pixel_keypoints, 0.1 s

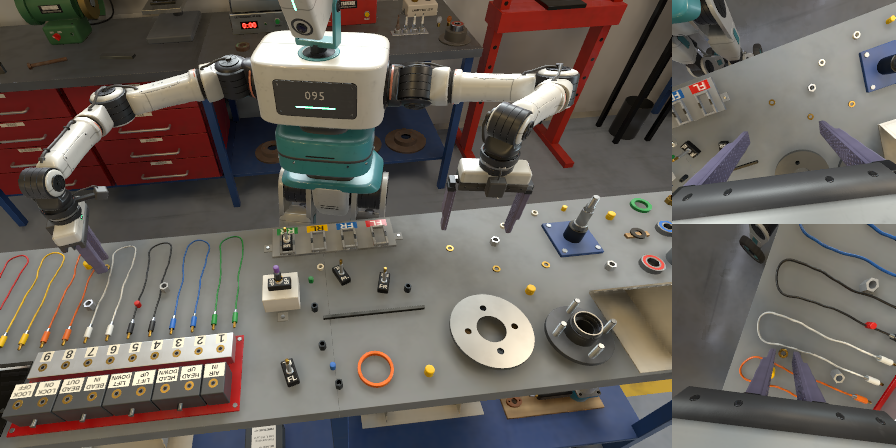R -583 95 991, 3 69 73, 34 68 -65, 31. L 311 1 886, 3 68 73, 100 4 -8, 128. Base. Camera 797, -3 -68 -73

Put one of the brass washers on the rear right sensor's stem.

R244509504268545504266569504 L652438500 B500500500
